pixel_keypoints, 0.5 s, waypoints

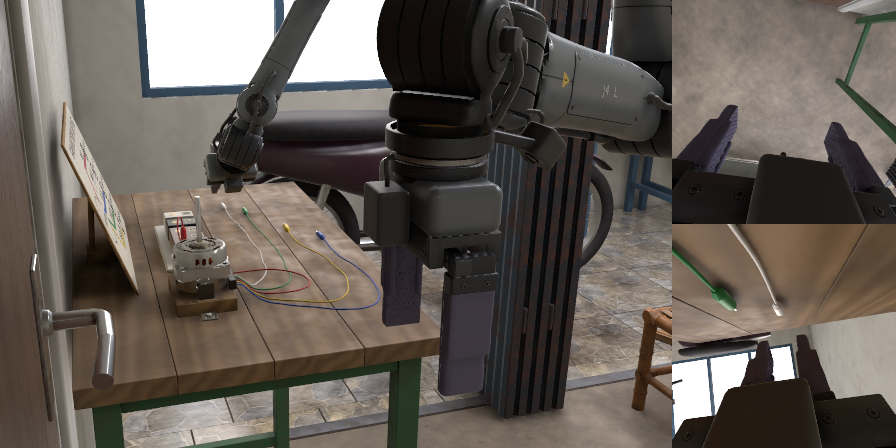R -234 -82 1596, -28 29 91, -94 11 -33, 27. L 65 81 544, -1 95 32, -29 -31 91, 94. Base. Camera 489, 1 -95 -32

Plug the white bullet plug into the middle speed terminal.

R397436507396463505379466507 L600424500 B500500500
